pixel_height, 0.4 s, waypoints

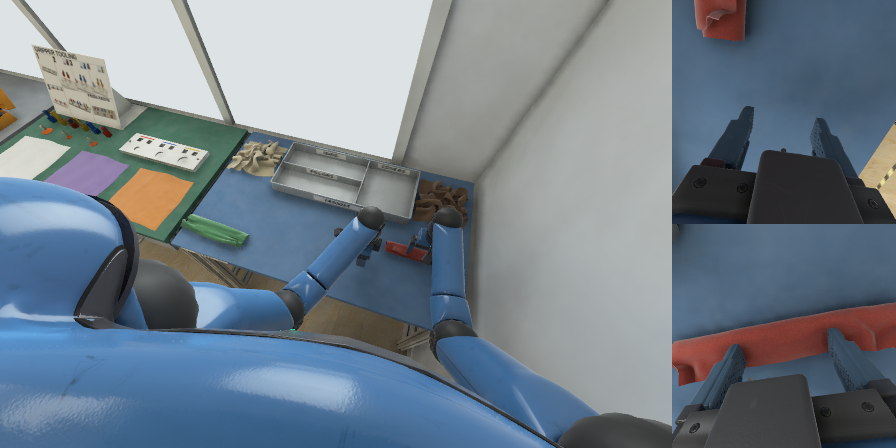R 310 824 369, 0 100 1, 95 0 -31, 94. L 95 805 359, 0 100 0, -31 0 -95, 66. Base. Camera 856, 0 86 51, 100 0 0

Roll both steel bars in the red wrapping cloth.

R423248030500500501500 L363253051500500500500 B500500500
